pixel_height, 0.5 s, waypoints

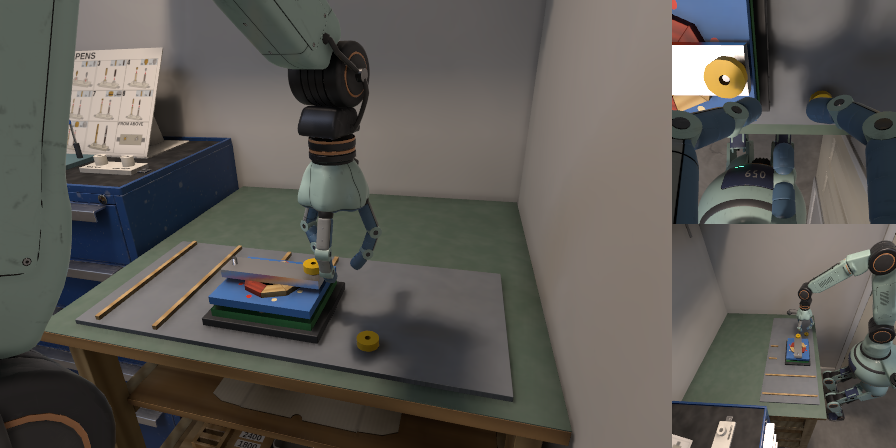R -12 294 528, -1 100 -1, 70 0 -72, 40, tips 0 -28 147, 24 14 146, -24 14 146. Base. Camera 417, -2 41 91, 100 4 0

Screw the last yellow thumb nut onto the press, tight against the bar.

R362303077500399501500t500501500i500499500m501500500 B500500500
